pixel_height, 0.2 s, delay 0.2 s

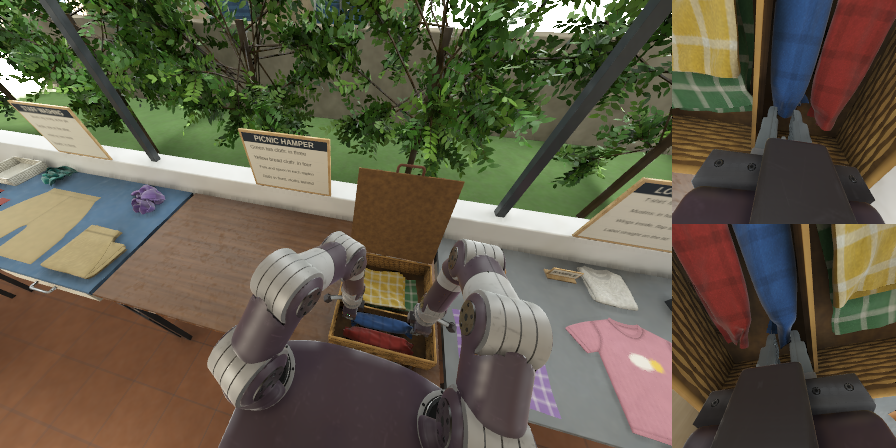R 301 908 274, 0 100 0, 25 0 97, 20. L 57 908 333, 0 100 0, -24 0 -97, 20. Base. Head 15 48. Camera 959, 0 75 67, 100 0 0

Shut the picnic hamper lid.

R418323118 L350307118500500500500 B500500500
